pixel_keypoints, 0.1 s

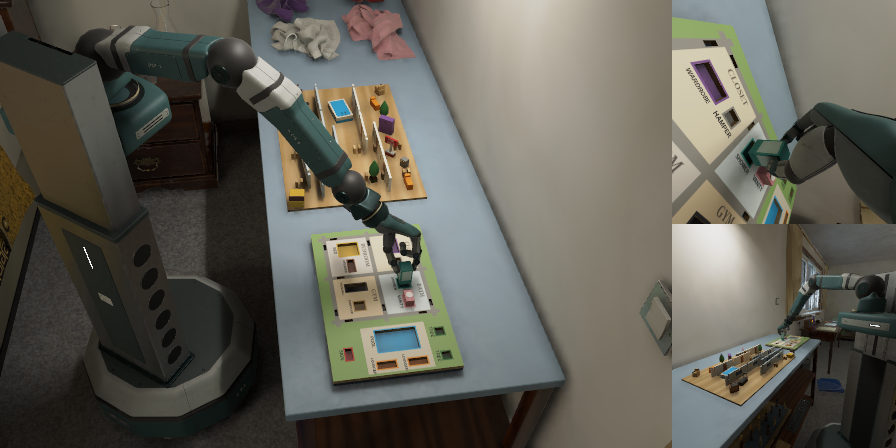R 159 98 1481, 11 96 27, 98 -14 13, 12, tips 15 29 124, 16 67 125, 7 44 63. Base. Camera 1214, 0 -69 -72

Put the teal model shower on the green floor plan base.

R563488501564563501572561500t501510497i501490497m500500500 B500500500
